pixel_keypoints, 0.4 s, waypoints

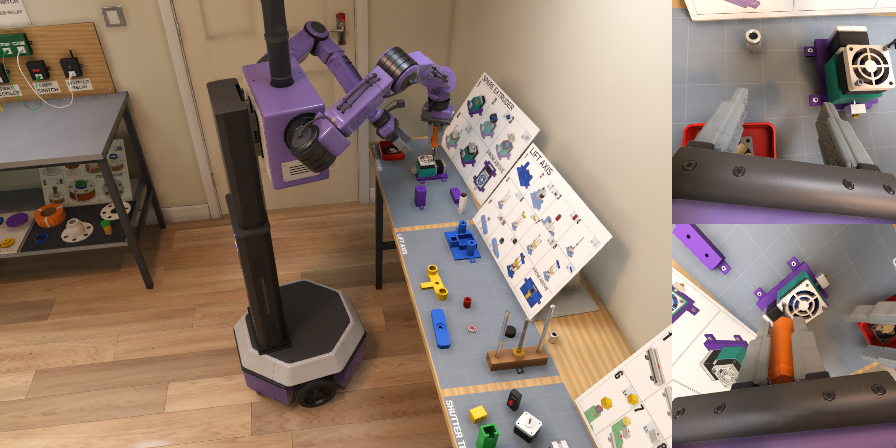R 331 -282 1815, 4 76 64, -92 -22 32, 20. L 255 -286 1958, 71 59 40, -11 64 -76, 70. Base. Camera 1119, -5 -77 -64

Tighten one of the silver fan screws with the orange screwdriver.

R600321497600369502595371492 L547348500 B500500500
